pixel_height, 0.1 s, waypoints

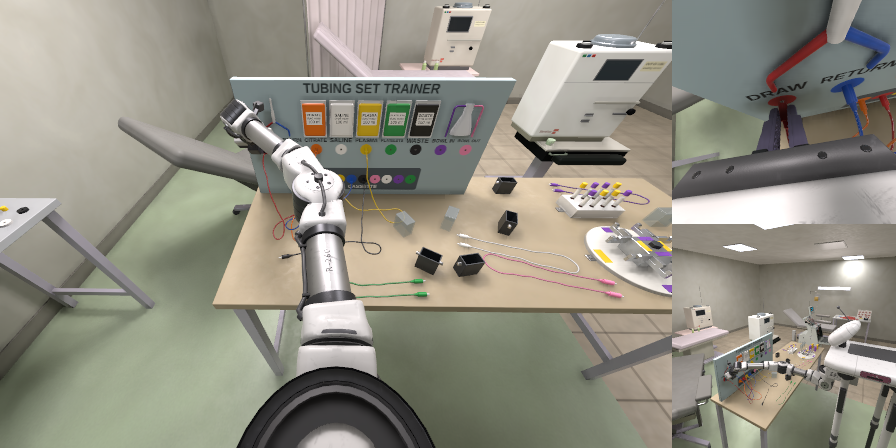R -247 417 781, 2 75 66, 100 0 -3, 11. Base. Head 0 45. Camera 627, 0 71 71, 100 0 0

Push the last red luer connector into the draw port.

R265147208502499500489 B500500500 E501500
